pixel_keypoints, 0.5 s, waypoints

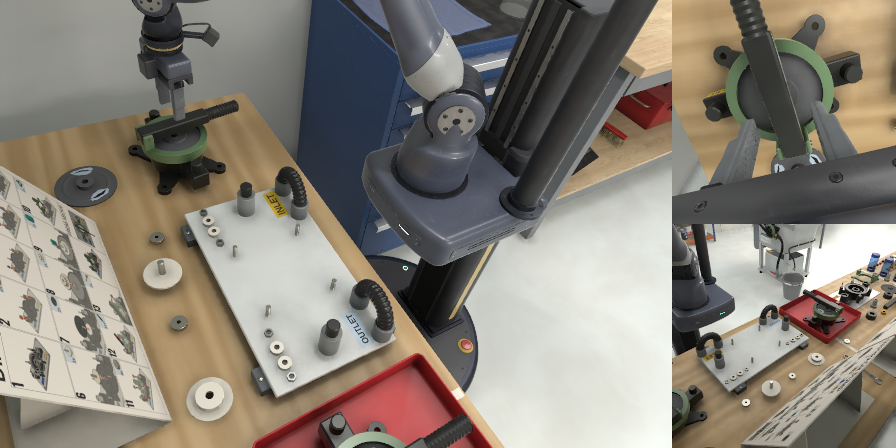R -318 -229 995, -13 67 73, 62 63 -47, 50. Base. Camera 740, 13 -66 -74

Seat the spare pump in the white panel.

R333268542
